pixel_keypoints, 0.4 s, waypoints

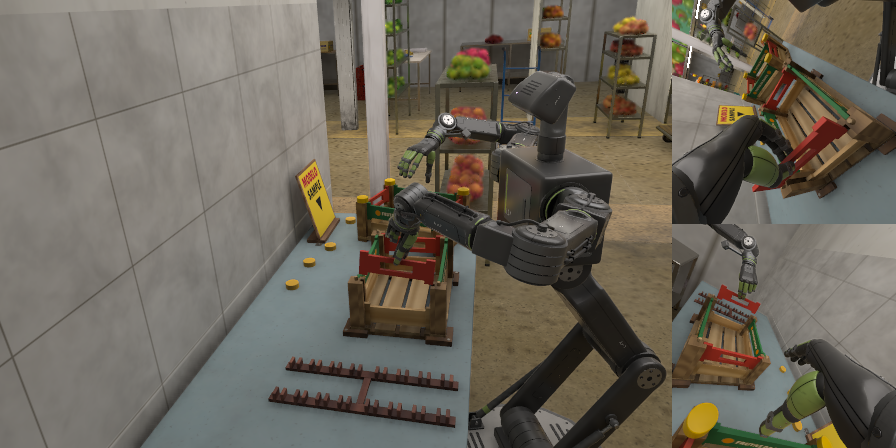R 270 -153 1686, -21 97 8, -66 -8 -75, 96, tips 15 -12 123, 21 106 124, 4 106 125, -13 107 122, -28 104 102. L 155 84 1278, -28 85 45, -30 37 -88, 4, tips 15 -36 124, 24 -55 125, 7 -54 125, -10 -42 56, -22 -42 51. Base. Camera 804, -7 -92 -39

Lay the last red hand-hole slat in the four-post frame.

R589375500 L578494505560557507562552502t502485495i498507497m499509495r500500500l500500500 B500500500
